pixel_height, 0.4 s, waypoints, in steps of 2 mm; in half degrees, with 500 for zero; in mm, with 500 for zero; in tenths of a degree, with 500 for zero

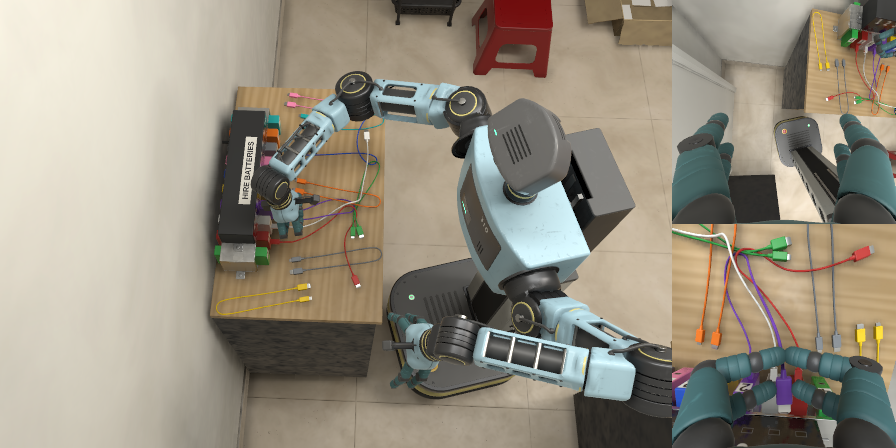R -123 1525 673, 19 98 2, 3 1 -100, 0, tips 19 -5 109, 19 7 109, -19 15 109, -19 -15 108. L 118 1281 283, -33 93 14, -1 -15 99, 112, tips 19 66 131, 19 -66 131, -19 -66 131, -19 66 131. Base. Camera 2435, -1 92 40, 100 1 0

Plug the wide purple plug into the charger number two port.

R277220445501508501500t500500499i500497498m500499500r500501499 L401349577500500500500 B500500500
